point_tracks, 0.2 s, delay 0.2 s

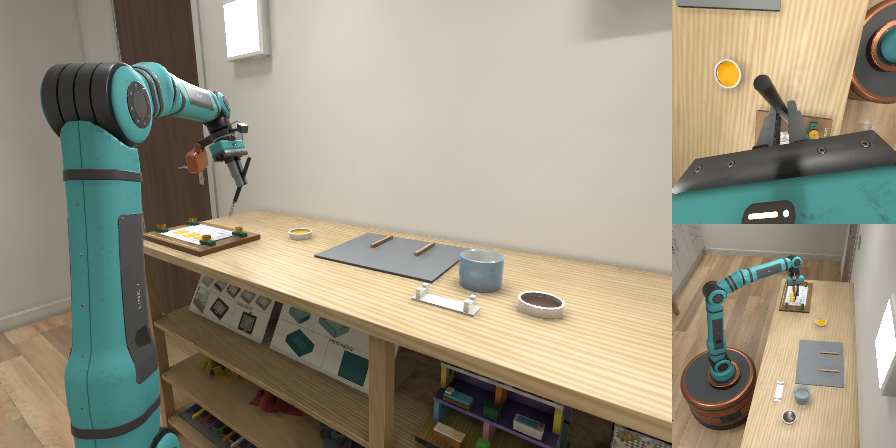R -280 -125 1126, 35 93 10, -33 23 -92, 11. Base. Camera 1180, -2 -97 -23
0: (225.0, 141.9, 1.113)
1: (243.3, 180.0, 1.140)
2: (237.3, 181.4, 1.111)
base: (0.000, 0.000, 0.000)

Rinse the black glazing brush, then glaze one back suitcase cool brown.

0: (199.6, 150.1, 1.183)
1: (216.2, 186.1, 1.205)
2: (212.2, 187.0, 1.186)
